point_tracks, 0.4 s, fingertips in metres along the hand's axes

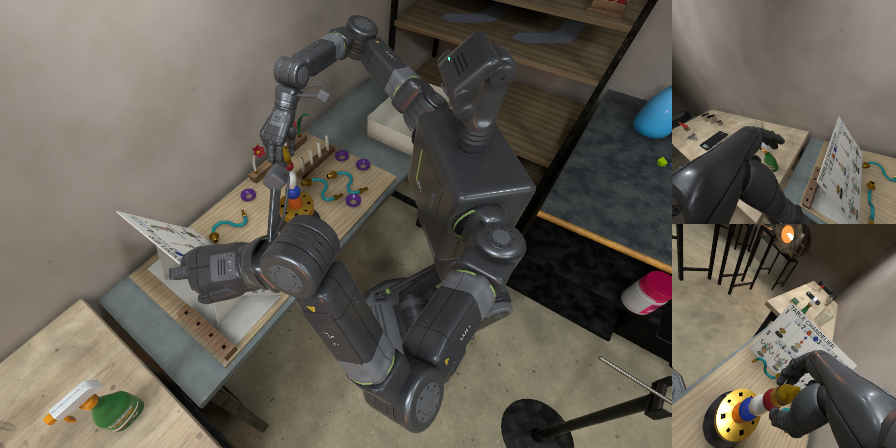R -138 -185 1009, 5 59 80, -48 72 -50, 31, tips 15 24 124, 23 70 125, 6 70 125, -10 40 65, -22 39 59. L -177 65 571, -18 19 96, 98 -7 20, 96, tips 15 12 123, 23 -106 124, 6 -106 125, -10 -40 66, -22 -39 60. Base. Camera 1876, -4 -59 -80
0: (277.8, 121.7, 0.913)
1: (290.4, 151.2, 1.022)
2: (280.3, 162.6, 0.996)
3 thumb: (0.015, 0.024, 0.124)
4 index: (0.023, 0.070, 0.125)
5 middle: (0.006, 0.070, 0.125)
6 ring: (-0.010, 0.040, 0.065)
7 little: (-0.022, 0.039, 0.059)
10: (211.4, 256.5, 0.455)
11: (260.2, 261.0, 0.582)
12: (184.0, 267.7, 0.560)
13 thumb: (0.015, 0.012, 0.123)
14 index: (0.023, -0.106, 0.124)
15 middle: (0.006, -0.106, 0.125)
16 ring: (-0.010, -0.040, 0.066)
17 little: (-0.022, -0.039, 0.060)
base: (0.000, 0.000, 0.000)

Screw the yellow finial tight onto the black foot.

0: (277.7, 121.8, 0.913)
1: (285.3, 150.8, 1.025)
2: (284.6, 163.4, 0.994)
5 middle: (0.006, 0.069, 0.125)
6 ring: (-0.010, 0.040, 0.066)
7 little: (-0.021, 0.039, 0.059)
10: (210.6, 256.9, 0.456)
11: (259.6, 261.3, 0.583)
12: (183.3, 268.1, 0.560)
16 ring: (-0.010, -0.040, 0.067)
17 little: (-0.021, -0.039, 0.060)
